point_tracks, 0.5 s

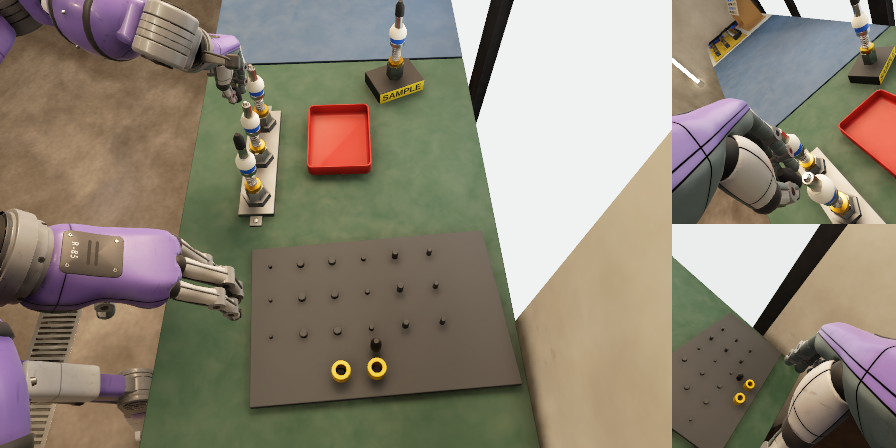R -159 69 460, 4 51 86, 98 -18 6, 96, tips 15 -12 123, 21 106 124, 4 106 125, -13 107 122. L -176 -229 839, 4 51 86, -18 85 -49, 9, tips 15 -34 124, 25 -59 126, 6 -59 125, -10 -42 56. Base. Camera 806, -4 -51 -86
0: (111.5, 234.3, 0.357)
1: (104.8, 307.8, 0.456)
2: (227.9, 284.8, 0.463)
3: (0.015, -0.012, 0.123)
4: (0.021, 0.106, 0.124)
5: (0.004, 0.106, 0.125)
6: (-0.013, 0.107, 0.122)
10: (215.4, 31.2, 0.736)
11: (230.8, 96.4, 0.831)
12: (235.6, 84.2, 0.846)
13: (0.015, -0.034, 0.124)
14: (0.025, -0.059, 0.126)
15: (0.006, -0.059, 0.125)
16: (-0.010, -0.042, 0.056)
base: (0.000, 0.000, 0.000)

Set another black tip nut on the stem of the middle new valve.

0: (111.8, 234.6, 0.357)
1: (105.1, 308.1, 0.456)
2: (228.2, 285.0, 0.463)
10: (210.3, 28.9, 0.744)
11: (226.7, 91.7, 0.842)
12: (229.9, 83.5, 0.852)
13: (0.018, -0.046, 0.120)
14: (0.023, -0.051, 0.124)
15: (0.005, -0.053, 0.122)
16: (-0.010, -0.043, 0.056)
